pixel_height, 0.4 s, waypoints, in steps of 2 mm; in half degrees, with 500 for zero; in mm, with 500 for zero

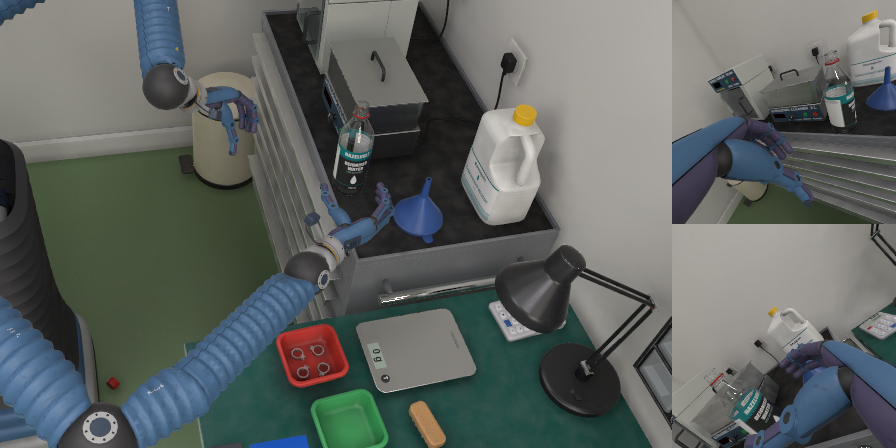R 167 1125 1099, -5 0 100, 100 0 5, 100, tips 15 -16 141, 23 99 143, 6 99 142, -10 100 137. L -73 1120 1220, 38 92 -5, -48 15 -87, 55, tips 15 -7 144, 23 -77 142, 6 -77 142, -10 -78 138. Camera 2100, 9 74 66, 99 -12 0

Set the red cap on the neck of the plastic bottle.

R351189487500500500499t500500501i500500500m500500500r500500500 L204180421499501498501t500501500m500500500r500500500
